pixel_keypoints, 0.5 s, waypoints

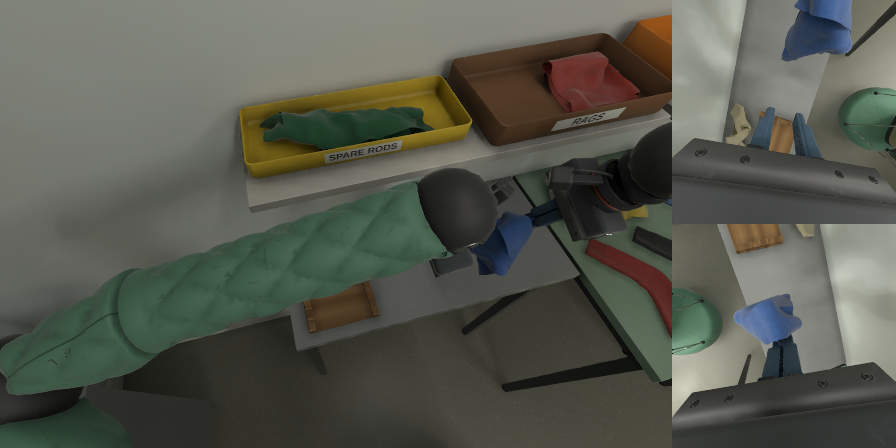R 333 -5 541, -26 32 91, -17 -94 28, 2. L 160 33 523, 20 22 95, 29 92 -28, 27. Base. Camera 748, -3 -52 -85

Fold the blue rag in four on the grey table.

R764442449695492468692479464 L555521505576559491563515498 B500500500
